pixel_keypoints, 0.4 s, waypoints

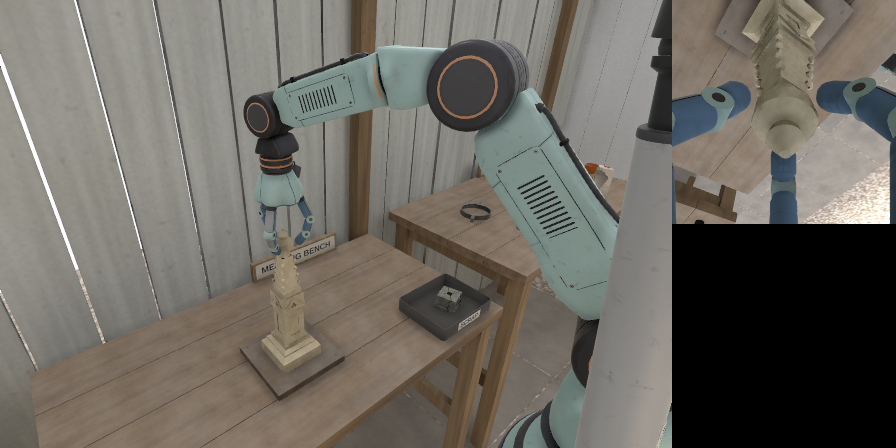R -107 33 804, 1 89 46, 71 32 -63, 47, tips 0 -31 146, 27 15 146, -28 16 147. Base. Camera 720, 0 -89 -46

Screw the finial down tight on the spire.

R442440500440517491453528510t500507501i494497501m507496500 B500500500
